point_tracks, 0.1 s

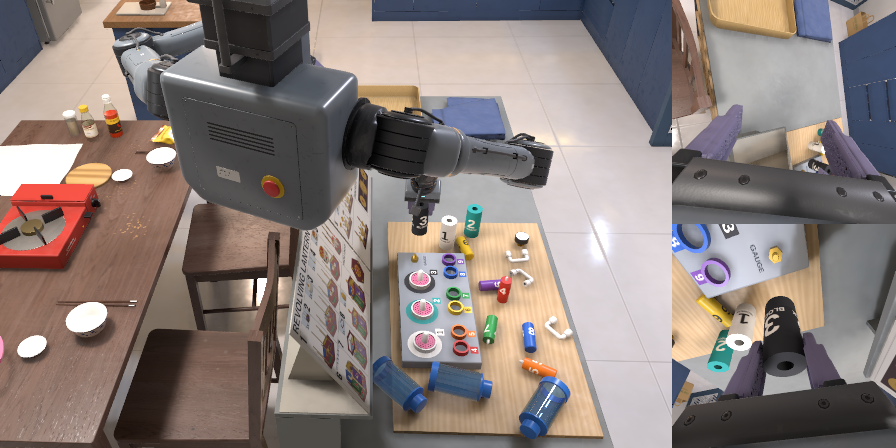R 243 -44 1749, 7 49 87, -99 -7 12, 45. L -75 -423 1796, 56 34 76, 82 -12 -56, 94. Base. Camera 1304, -2 -76 -65
0: (422.2, 184.9, 1.644)
1: (431.4, 208.6, 1.745)
2: (408.4, 206.9, 1.753)
10: (284.1, 56.8, 1.705)
11: (325.4, 74.0, 1.764)
12: (294.4, 83.8, 1.827)
base: (0.000, 0.000, 0.000)

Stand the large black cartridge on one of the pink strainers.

0: (422.8, 191.9, 1.594)
1: (431.9, 216.2, 1.693)
2: (410.5, 213.9, 1.702)
10: (284.1, 56.6, 1.705)
11: (325.4, 73.8, 1.764)
12: (294.4, 83.6, 1.828)
